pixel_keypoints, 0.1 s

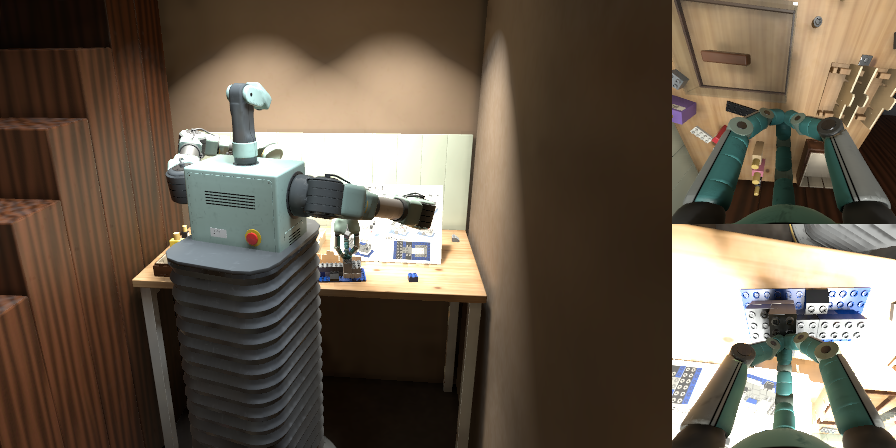R 39 111 1824, 2 93 37, -87 -16 46, 0, tips 0 -5 147, 6 2 145, -4 3 144. L -240 -45 1997, 2 94 35, 49 30 -82, 0, tips 0 8 146, 8 -3 147, -6 -4 147. Base. Camera 810, -1 -94 -34

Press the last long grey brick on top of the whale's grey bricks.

R510501502518551495502546506t500529478i468483469m533480470 L435437501438482501436480501t500496499i495503497m505503497 B500500500
